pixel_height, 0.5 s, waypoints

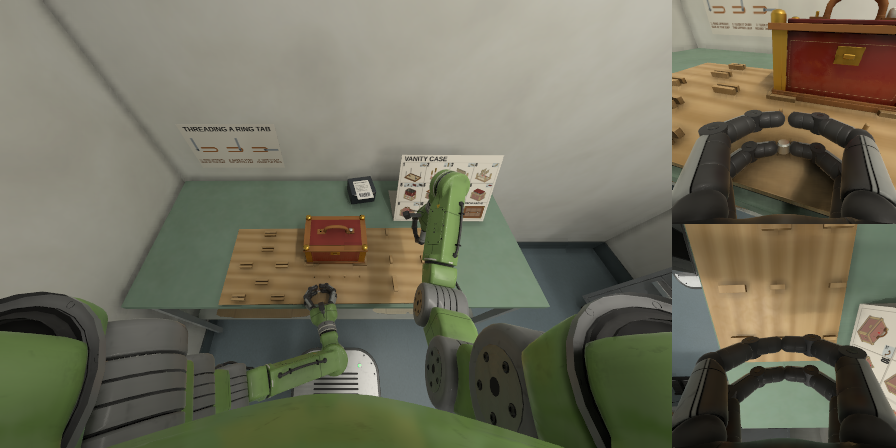R 298 686 411, 0 100 0, -1 0 100, 0, tips 18 -8 129, 18 4 128, -18 6 129, -18 -6 128. L -69 839 276, -24 24 94, 97 0 25, 2, tips 18 11 130, 18 -7 130, -18 -14 130, -18 14 130. Base. Head 0 56. Camera 874, 0 83 56, 100 0 0

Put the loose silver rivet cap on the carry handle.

Rt500511493i500485488m500485488r500515488 L317286035500500500525t500511501i500485500m500494500r500507500 B500500500 E501500
